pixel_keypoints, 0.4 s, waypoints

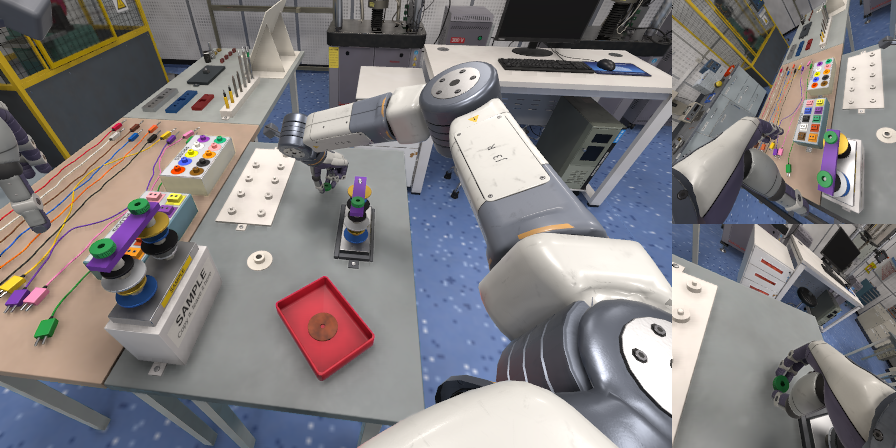R -27 -102 824, 0 71 70, 59 -57 57, 18, tips 15 31 124, 24 65 125, 6 64 125, -10 40 59, -21 40 54. L -327 -37 338, 0 71 70, 58 57 -58, 96, tips 15 12 123, 21 -106 124, 4 -106 125, -13 -107 122, -28 -104 102. Base. Head -36 45. Camera 539, 0 -71 -70

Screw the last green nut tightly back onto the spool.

R497346399496420412498411407t501515495i499493498m500493498r500501498l500501498 L120277498 B500500500
